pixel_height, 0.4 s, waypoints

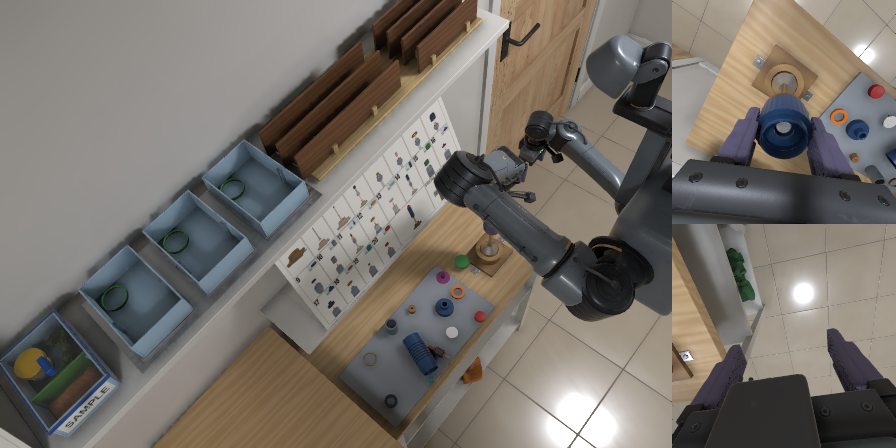R 385 1571 1104, 0 100 0, 68 0 73, 94. L 225 1471 855, 0 100 0, -32 0 -95, 53. Base. Camera 1694, -14 85 51, 99 16 0

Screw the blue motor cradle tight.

R529166123500500500500 L493223213500502500513
